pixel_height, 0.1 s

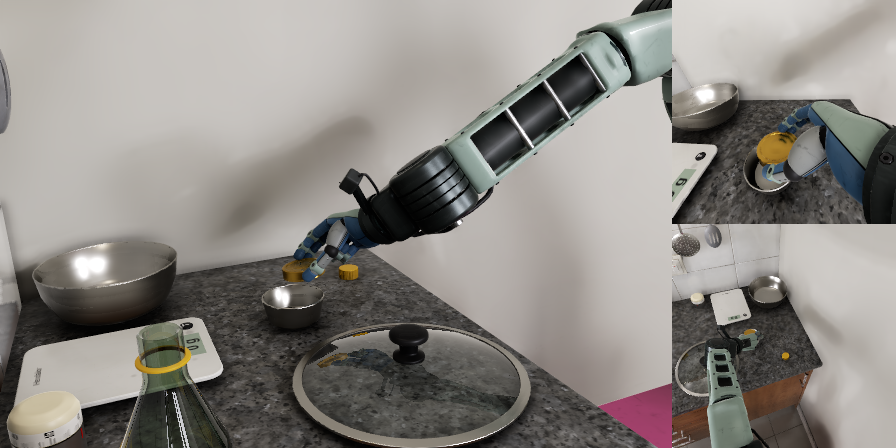R -51 286 783, -71 70 -8, -16 -5 99, 50, tips 12 8 104, 20 69 105, 5 74 105, -9 36 47, -18 35 42. Camera 368, -1 28 96, 100 4 0

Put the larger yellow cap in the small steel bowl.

R306264081500500498485t500512499i500497500m500493499r500500500l500500500
